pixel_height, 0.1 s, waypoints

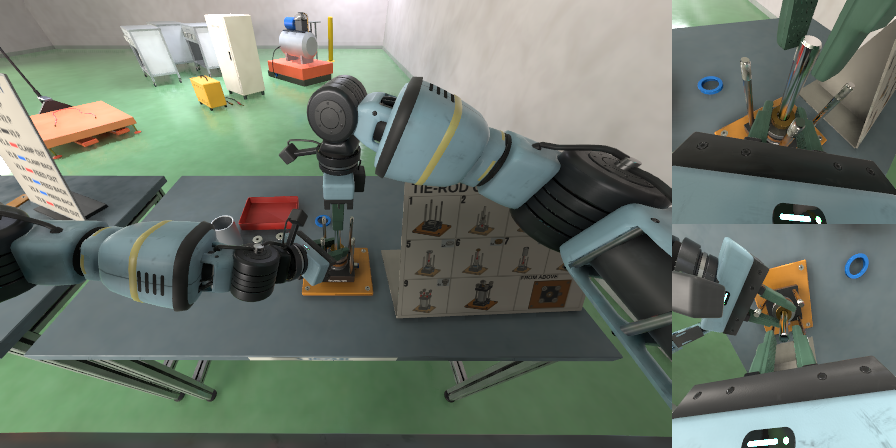R 4 314 329, 0 100 0, -1 0 100, 24. L 2 403 327, 63 47 62, 70 0 -72, 31. Base. Head 0 45. Camera 502, 0 71 71, 100 0 0

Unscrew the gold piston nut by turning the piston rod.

R337218188500457500500 L336246098500500499492 B500500500 E501500
